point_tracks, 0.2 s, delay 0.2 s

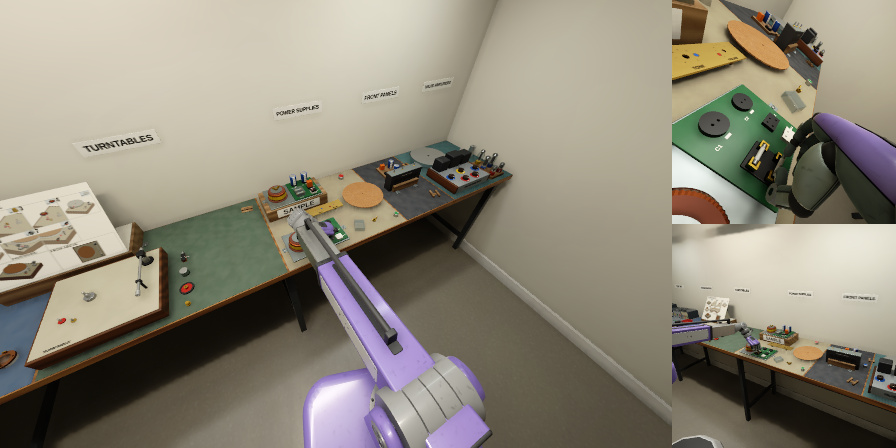R -49 69 1048, 2 69 73, 88 -36 31, 4, tips 18 30 104, 19 62 104, 6 36 87, -8 31 78, -18 32 70. Base. Camera 836, 0 -70 -72
0: (322.9, 219.8, 0.961)
1: (322.2, 238.7, 1.044)
2: (326.8, 236.7, 1.051)
3: (0.018, 0.030, 0.104)
4: (0.019, 0.062, 0.104)
5: (0.006, 0.036, 0.087)
6: (-0.008, 0.031, 0.078)
7: (-0.018, 0.032, 0.070)
base: (0.000, 0.000, 0.000)

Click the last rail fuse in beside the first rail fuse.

0: (323.0, 221.8, 0.968)
1: (322.6, 240.2, 1.052)
2: (326.5, 238.5, 1.058)
3: (0.018, 0.038, 0.101)
4: (0.020, 0.056, 0.101)
5: (0.006, 0.036, 0.085)
6: (-0.008, 0.032, 0.077)
